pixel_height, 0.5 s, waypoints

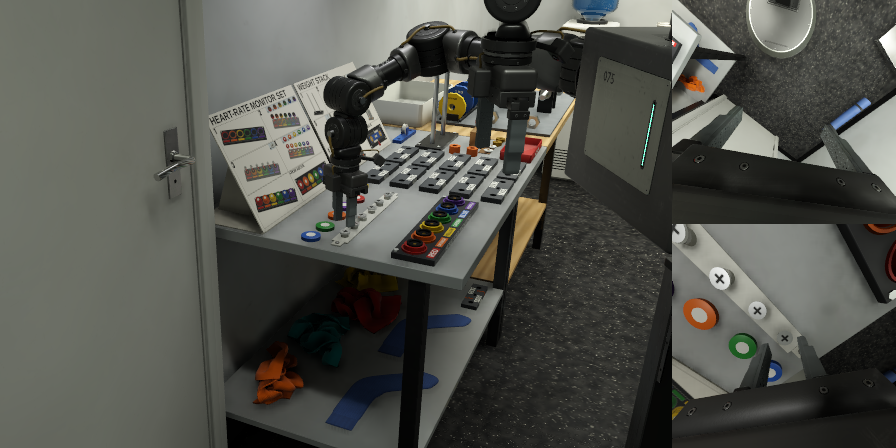R 28 607 1476, 0 100 0, 59 0 -80, 37. L 225 271 911, 0 100 0, 11 0 -99, 110. Base. Camera 656, 1 39 92, 100 -2 0

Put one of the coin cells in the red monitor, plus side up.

R344227025500500500500 B500500500
